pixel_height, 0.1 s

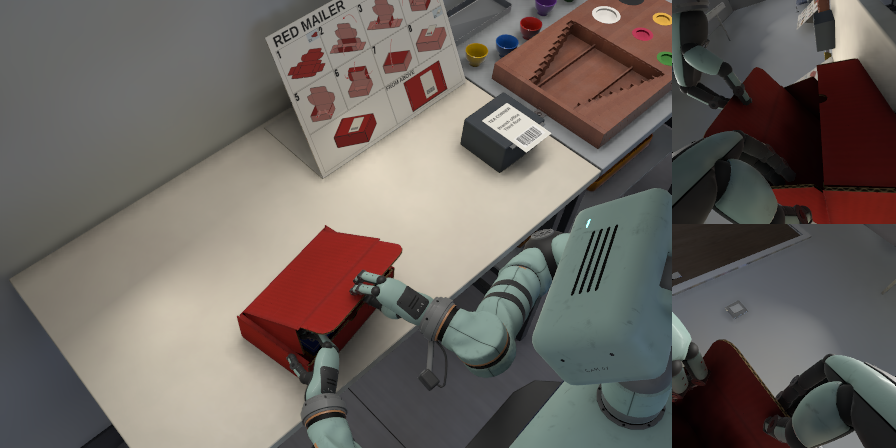R 21 939 573, -64 58 50, -54 -81 24, 0, tips 13 32 104, 17 44 104, 3 42 105. L -72 1013 519, -61 43 66, -43 52 -74, 27, tips 13 -20 104, 18 -58 105, 3 -60 105. Base. Camera 1116, -1 80 60, 100 1 0

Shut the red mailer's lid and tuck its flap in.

R358291177t502514495i500490495m501494497 L305352113499501501499t501500500i500500500m500502500 B500500500
